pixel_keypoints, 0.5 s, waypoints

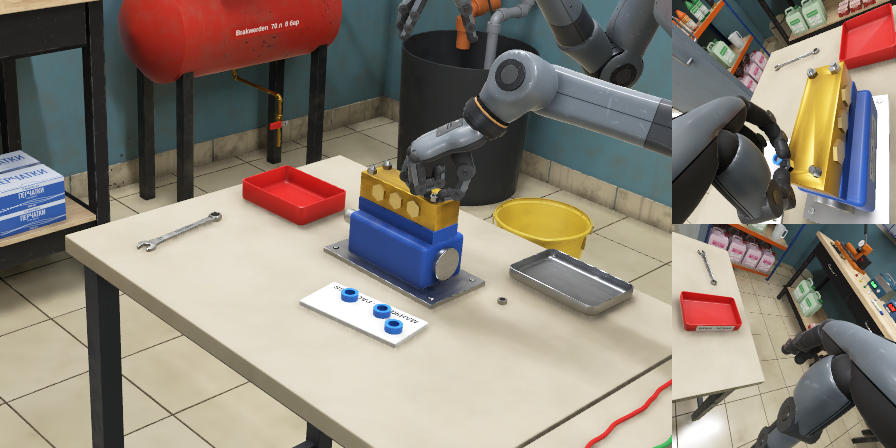R 179 -334 1959, -5 90 43, -100 -6 0, 96, tips 17 -13 122, 29 106 123, 6 107 125, -18 107 121. L 138 -34 1599, -4 90 43, 99 9 -9, 1, tips 15 -33 107, 25 -57 109, 6 -44 66, -13 -41 58. Base. Camera 787, 5 -90 -43

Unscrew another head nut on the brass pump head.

R607126500633217500568211500 L602345501605464501586462501t500506500i500494500m500500502r500500501 B500500500
